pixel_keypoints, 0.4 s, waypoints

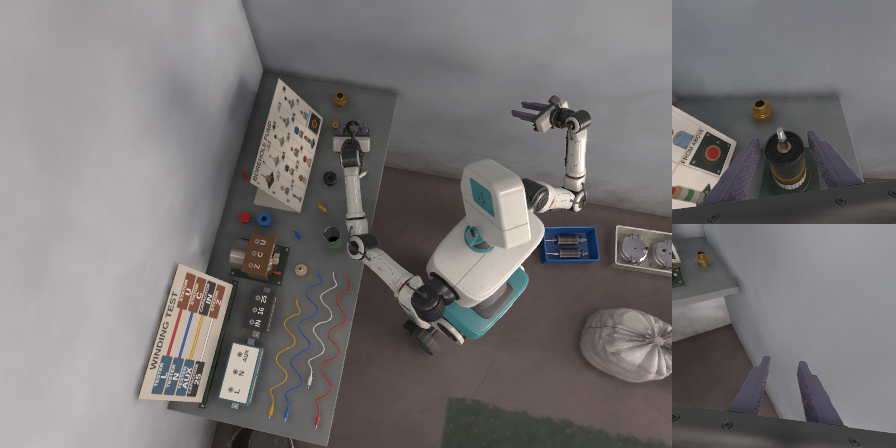R 679 -423 1915, -44 -34 83, 76 -63 15, 41. L 64 -371 1972, 6 -58 81, 100 2 -6, 71. Base. Camera 1912, -4 -28 -96

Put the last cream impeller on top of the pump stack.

R707336500676335500687321500 L513389478526367479501367479 B500500500
